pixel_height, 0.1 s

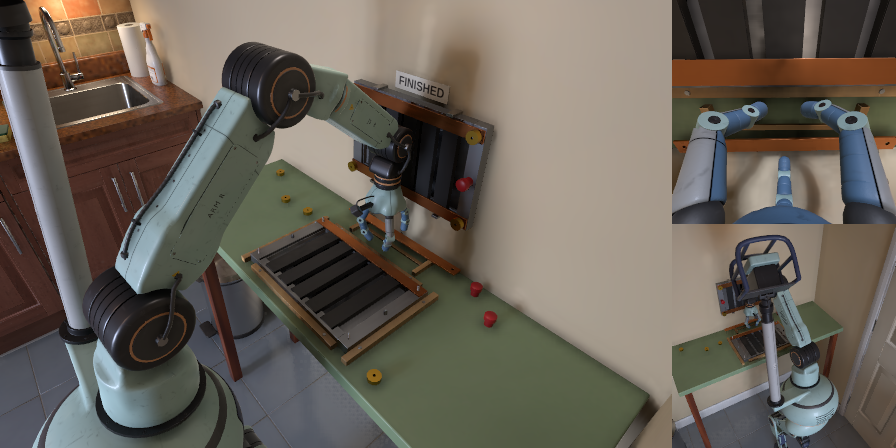R 103 635 802, -2 100 -2, -15 1 99, 74, tips 0 -30 147, 27 15 147, -64 38 146. Base. Camera 677, -1 59 80, 100 2 0

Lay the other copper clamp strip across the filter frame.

R381237043499500501499t500500500i500500500m501499500 B500500500
